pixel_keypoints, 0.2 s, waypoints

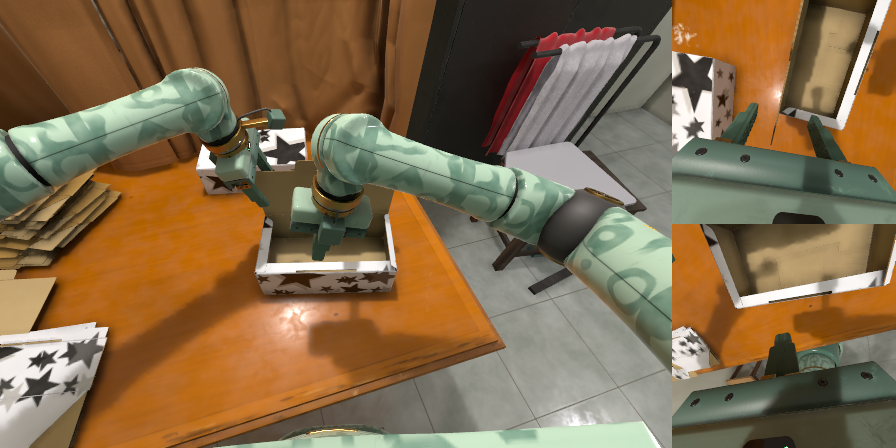R -29 47 506, -22 66 72, 97 10 20, 0. L -142 -78 593, 24 44 86, 3 89 -46, 70. Base. Head -3 53. Camera 643, 0 -60 -80

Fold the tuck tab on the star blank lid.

R497465500 L397380499428470499432414499 B500500500
